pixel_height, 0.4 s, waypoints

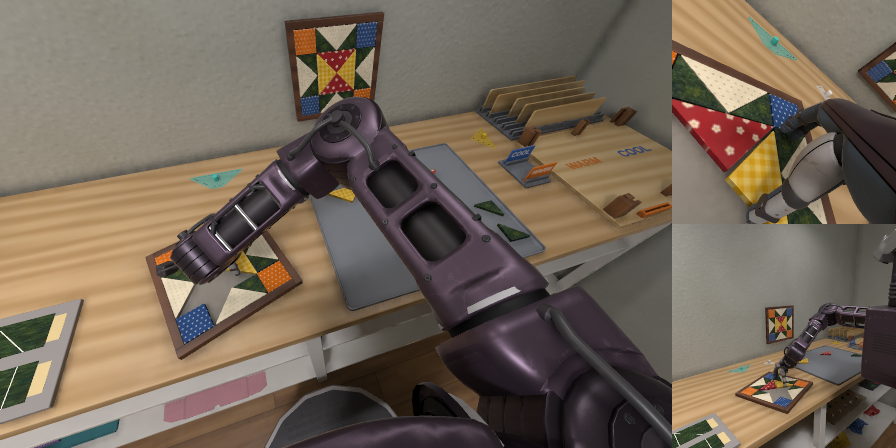R -214 491 311, -1 99 10, -9 -10 99, 76, tips 12 -5 104, 20 83 105, 5 84 105, -9 34 56, -18 33 50. Base. Head -17 52. Camera 519, 0 78 62, 100 0 0

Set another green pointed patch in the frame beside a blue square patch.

R237251034500500500499t500501500i500500500m500500500r500500499l501500500 B500500500
